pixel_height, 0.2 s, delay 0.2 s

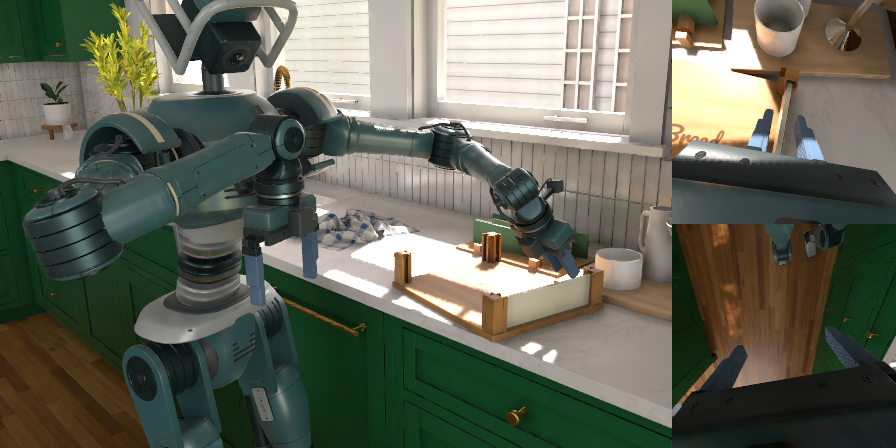R -86 346 922, 0 100 0, 56 0 83, 110. L 411 445 1211, 53 80 28, 46 0 -89, 30. Base. Camera 545, -1 27 96, 100 4 0

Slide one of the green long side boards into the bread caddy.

R284281199 L562244123500533507500 B500500500
